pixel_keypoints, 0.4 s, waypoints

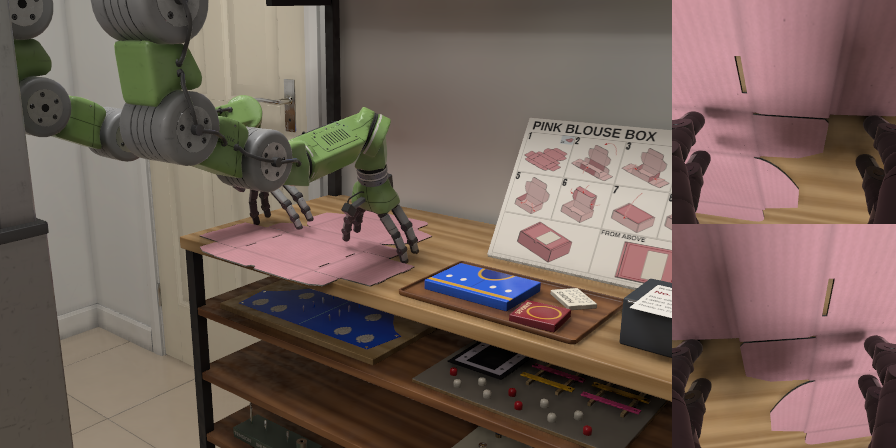R 89 36 1533, 12 83 55, -77 -28 58, 126, tips 19 -74 146, 18 74 147, -18 74 147, -18 -74 147. L -124 -14 1717, 30 87 39, -71 -7 70, 126, tips 19 73 146, 18 -73 147, -18 -73 147, -18 73 147. Base. Camera 1266, -1 -96 -28

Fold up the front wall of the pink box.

R509434512541528501487502504t499501500i500500500m500500500r500500500 L423406483427472482454484487t500485500i500519500m500519500r500481500 B500500500
